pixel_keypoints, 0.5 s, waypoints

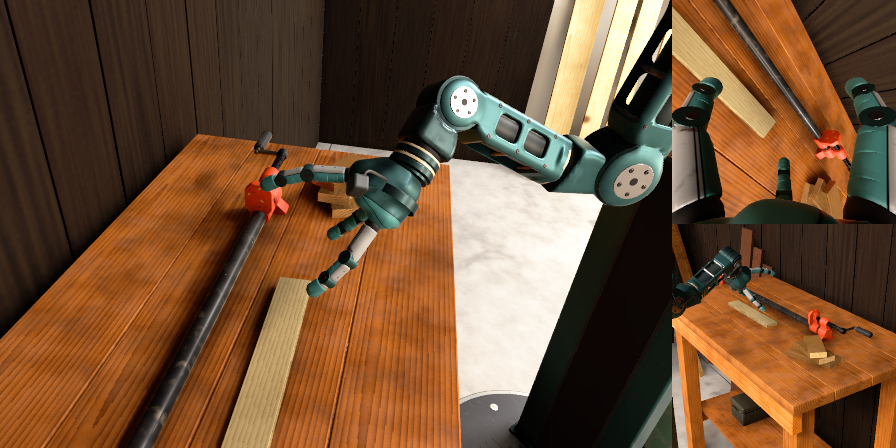R -36 13 705, -81 45 37, -15 -77 62, 148, tips 0 -84 153, 73 42 153, -73 42 153. Camera 532, 6 -84 -55

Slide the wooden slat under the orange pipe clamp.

R534535483469684500451514482
